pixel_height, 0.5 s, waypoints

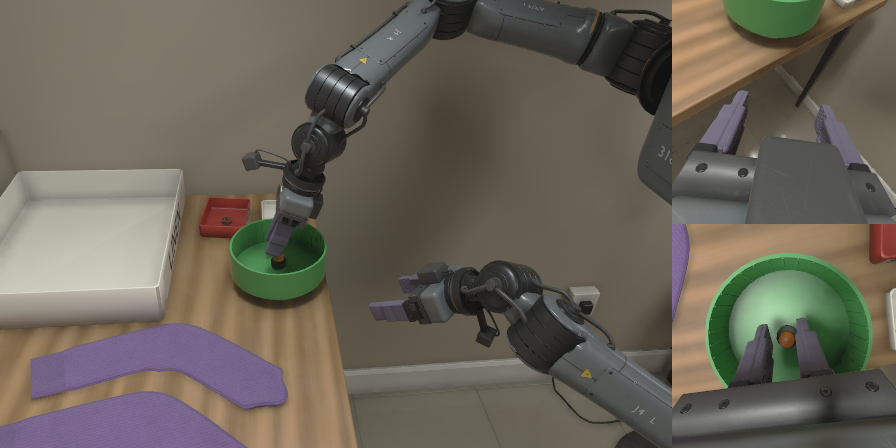R -77 567 778, -34 94 -2, -7 0 100, 28. L 126 592 675, -65 57 51, 61 0 79, 75. Base. Camera 649, 3 56 83, 100 -5 0

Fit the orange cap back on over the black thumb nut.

R274244077500500500479 L393297057500500500499 B500500500
